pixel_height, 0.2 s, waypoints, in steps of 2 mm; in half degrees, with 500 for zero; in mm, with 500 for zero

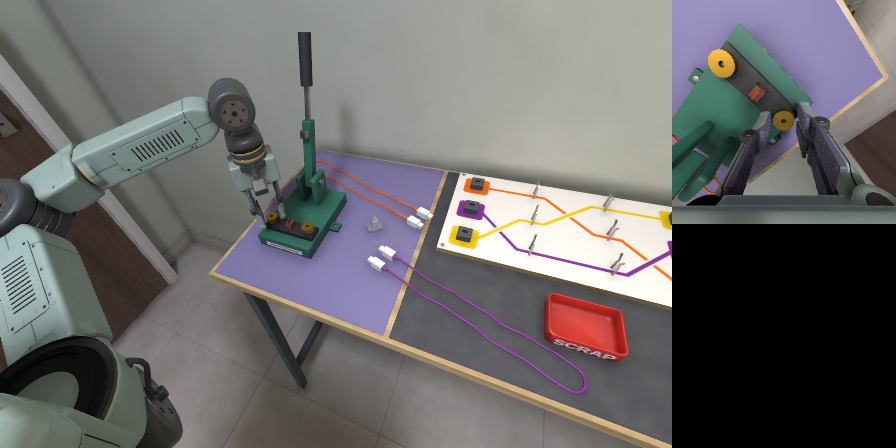R -196 460 502, 0 100 0, -94 0 -34, 33. Camera 1328, -8 71 70, 99 11 0

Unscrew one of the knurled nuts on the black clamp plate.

R270212434500557500500
